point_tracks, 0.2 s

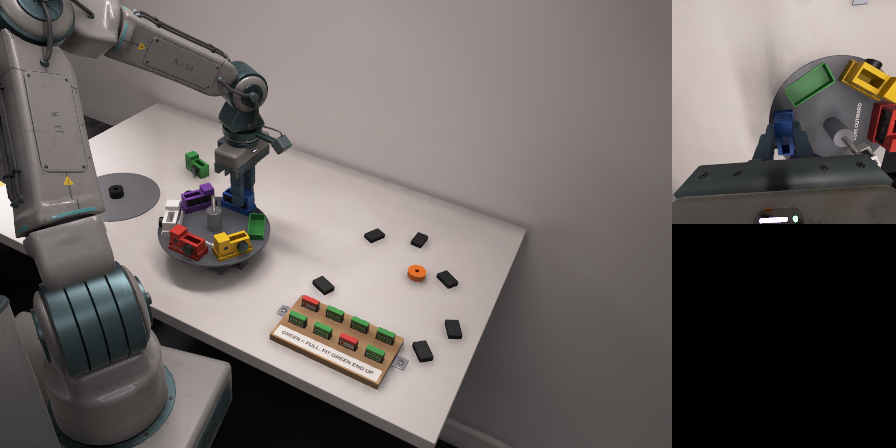R -178 -55 1135, -9 79 61, -45 51 -73, 23. Camera 759, 8 -79 -61
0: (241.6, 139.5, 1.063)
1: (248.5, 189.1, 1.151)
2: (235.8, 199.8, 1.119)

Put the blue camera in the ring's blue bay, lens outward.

0: (241.5, 139.5, 1.063)
1: (250.2, 187.6, 1.155)
2: (233.9, 201.3, 1.115)
